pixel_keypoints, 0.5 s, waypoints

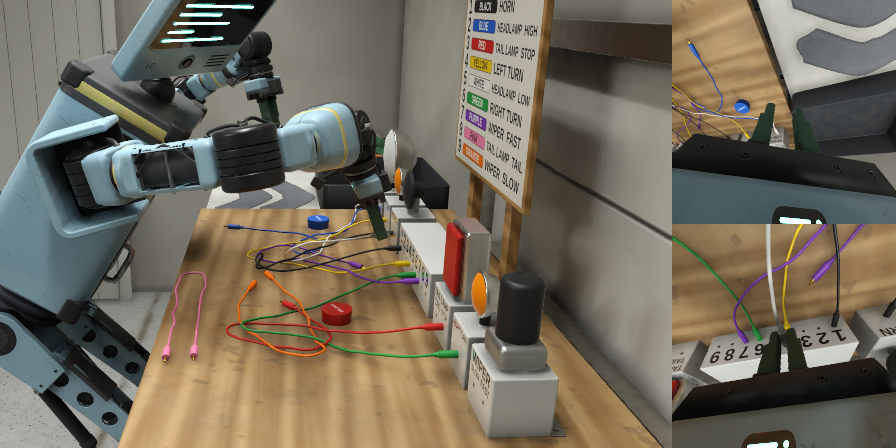R 86 15 1365, 30 89 33, -13 -30 94, 10. L -168 -264 1859, 21 96 17, 43 -25 86, 26. Base. Camera 519, 3 -95 -30

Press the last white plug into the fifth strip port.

R534470503552556505551550498 L426283500 B500500500
